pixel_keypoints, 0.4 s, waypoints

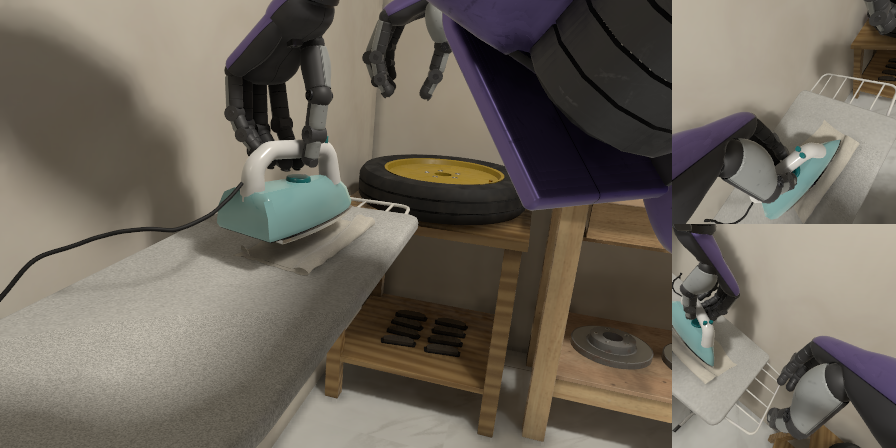R 147 -286 1186, -5 95 31, -97 -12 21, 54, tips 26 42 217, 36 121 219, 7 122 219, -22 123 213, -48 127 191. L -57 -114 923, 14 99 10, 74 -4 -67, 11, tips 28 -65 217, 37 -103 220, 7 -101 219, -22 -105 212, -48 -104 191. Camera 1215, 5 -95 -30

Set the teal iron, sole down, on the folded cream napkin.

R574202499587295499552291499t500500500l500500500 L453307507468417514459418506t501477492i499516495m500506497r500502499l500500499
